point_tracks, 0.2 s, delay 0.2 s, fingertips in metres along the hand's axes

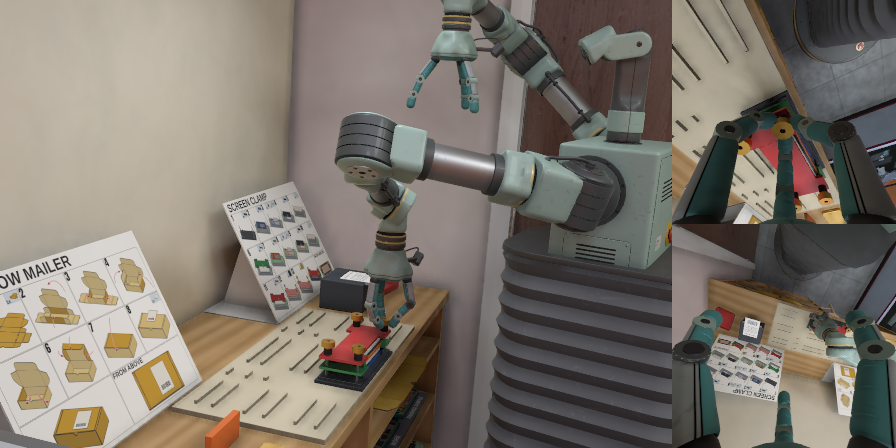R 240 -253 1618, -5 98 20, -53 14 -83, 142, tips 0 -82 147, 71 41 147, -71 41 147. L 97 192 1537, -6 98 20, 96 11 -25, 17, tips 0 16 146, 17 -8 147, -14 -6 146. Base. Camera 577, 6 -98 -20
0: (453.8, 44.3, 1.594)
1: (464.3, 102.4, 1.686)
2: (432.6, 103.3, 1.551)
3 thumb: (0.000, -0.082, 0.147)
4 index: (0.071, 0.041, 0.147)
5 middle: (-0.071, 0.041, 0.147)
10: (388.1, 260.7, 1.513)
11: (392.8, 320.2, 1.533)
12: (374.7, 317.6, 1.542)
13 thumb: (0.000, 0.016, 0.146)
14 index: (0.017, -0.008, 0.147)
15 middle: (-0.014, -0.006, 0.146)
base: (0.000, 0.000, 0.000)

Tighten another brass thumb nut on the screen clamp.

0: (453.8, 44.4, 1.595)
1: (464.3, 102.4, 1.686)
2: (432.7, 103.3, 1.551)
10: (388.0, 260.1, 1.516)
11: (388.5, 319.1, 1.536)
12: (378.0, 317.2, 1.544)
13 thumb: (0.000, -0.002, 0.136)
14 index: (-0.005, 0.016, 0.128)
15 middle: (0.015, -0.008, 0.131)
